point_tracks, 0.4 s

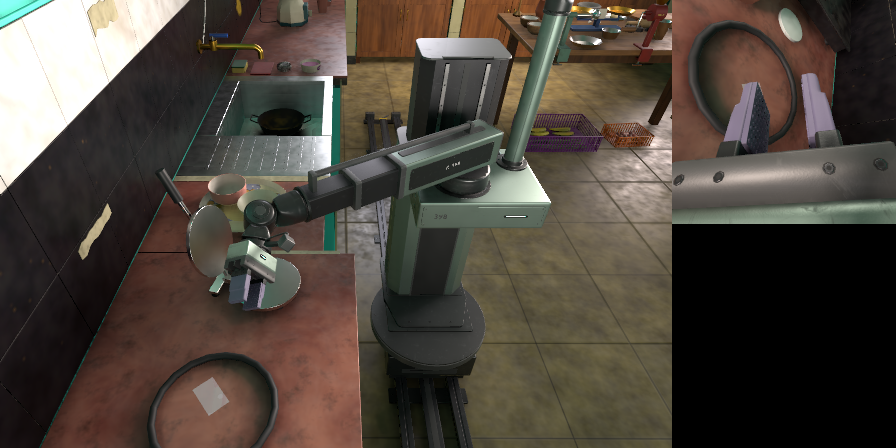R -174 146 858, -6 85 -52, -51 -47 -72, 30. Base. Camera 840, 0 -76 -65
0: (254.1, 244.1, 0.920)
1: (252.8, 303.2, 0.876)
2: (235.8, 294.1, 0.840)
base: (0.000, 0.000, 0.000)

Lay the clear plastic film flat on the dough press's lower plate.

0: (244.1, 271.1, 0.884)
1: (250.1, 333.1, 0.878)
2: (240.1, 333.3, 0.830)
